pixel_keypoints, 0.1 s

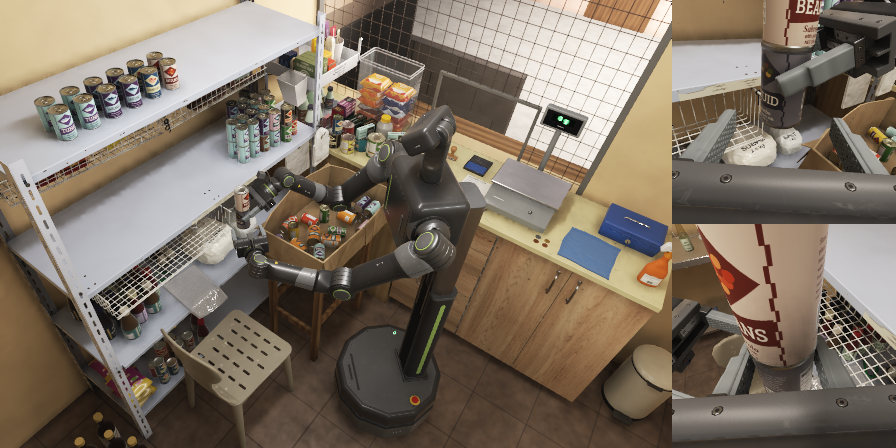R -349 -39 1791, -75 65 -13, -61 -59 53, 52. L -327 23 1778, -32 -58 75, 95 -17 28, 90. Camera 2436, 7 -71 -70

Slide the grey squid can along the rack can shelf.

R429448505407484508401470505 L421551479429516480400524480
